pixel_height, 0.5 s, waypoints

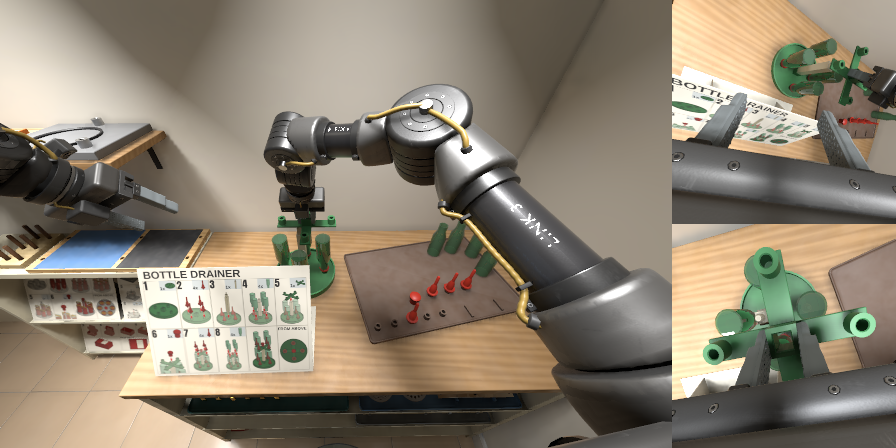R -86 421 521, -1 94 35, 100 0 2, 28. L -355 277 352, 30 82 49, 90 -41 13, 76. Base. Head -9 40. Camera 712, 0 65 76, 100 0 0

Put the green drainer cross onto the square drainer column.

R297215283500501499473 L152215434 B500500500
